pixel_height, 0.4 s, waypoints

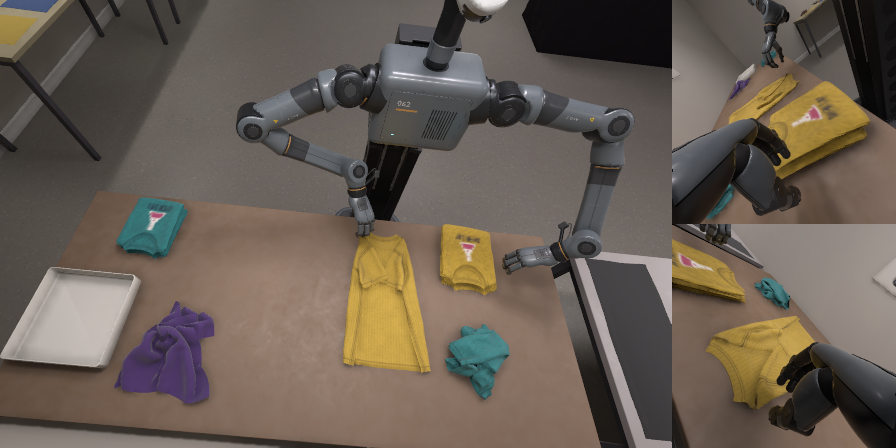R 172 996 558, -1 100 -7, 36 -6 -93, 30, tips 17 24 124, 26 70 125, 6 70 124, -15 70 121. L 709 991 426, -2 100 0, 100 2 4, 40, tips 16 -19 124, 26 -75 125, 6 -75 125, -15 -75 121. Base. Camera 1085, 6 87 49, 100 -7 0

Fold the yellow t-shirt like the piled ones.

R362225089500500500501t500500500i500500500m500501500r499501500 L507253094500507500512t500506500i501494500m500495500r499494500 B500500500
